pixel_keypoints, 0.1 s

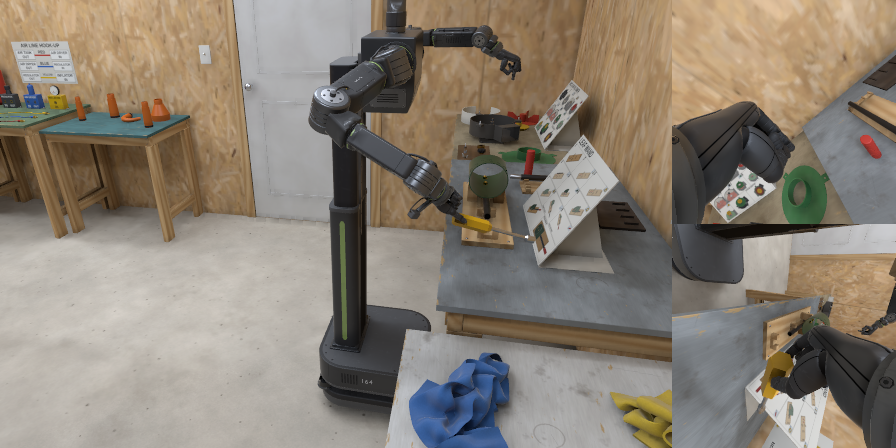R 320 -13 1264, 76 62 20, -4 -26 96, 11, tips 11 25 104, 12 60 105, 5 38 52, -9 36 47, -19 36 42. L 699 -577 1946, 23 90 38, -94 11 32, 0, tips 17 -37 68, 15 -38 104, 5 -36 63, -9 -34 55, -19 -32 50. Base. Camera 1595, -3 -90 -43

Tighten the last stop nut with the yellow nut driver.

R581485495620529485618527477t506537480i509456475m500500500r500500500l500500500 L672234500t500499500i500498501m500500500r500500500l500500500 B500500500
